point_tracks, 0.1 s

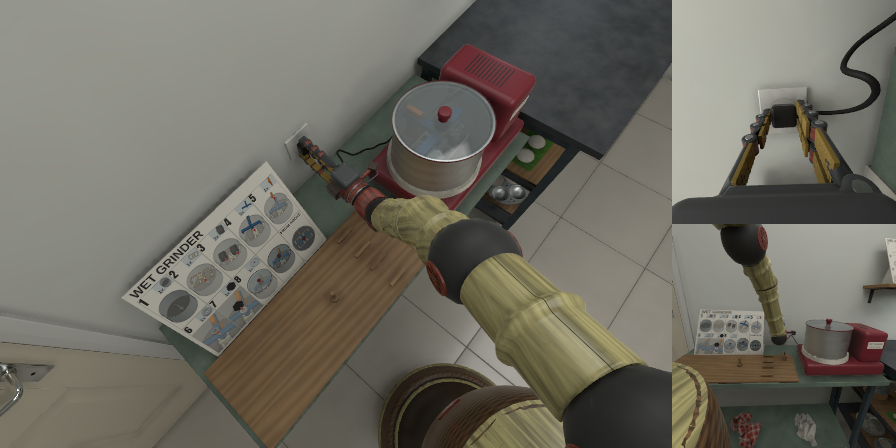R -75 -200 950, -67 -65 36, 10 41 91, 39. Base. Camera 951, -10 -40 -91
0: (337.2, 174.9, 0.907)
1: (304.9, 141.2, 0.924)
2: (308.7, 154.4, 0.977)
base: (0.000, 0.000, 0.000)

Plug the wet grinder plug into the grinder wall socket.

0: (333.4, 171.6, 0.909)
1: (301.6, 139.0, 0.929)
2: (304.9, 150.3, 0.975)
